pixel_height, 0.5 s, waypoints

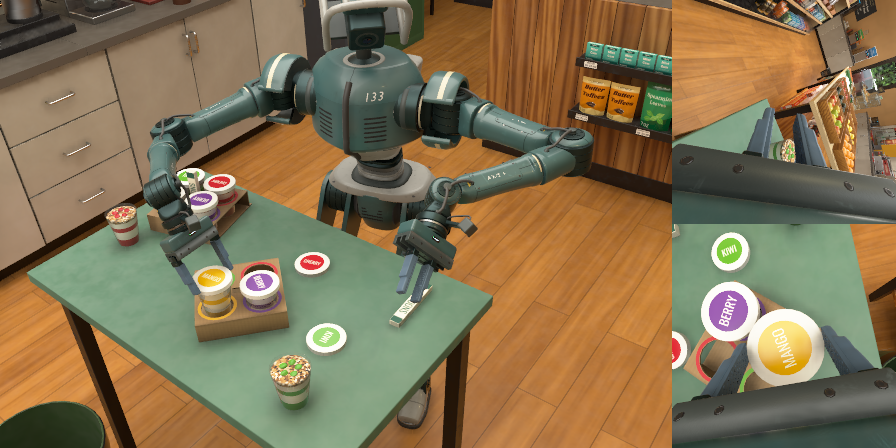R -322 911 1099, 39 87 -31, -61 0 -79, 86. L 84 809 910, -38 42 -83, -73 -69 -1, 24. Base. Camera 1048, -4 58 81, 100 6 0

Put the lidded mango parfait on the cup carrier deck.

R213288104500500500497 L409291238 B500500500
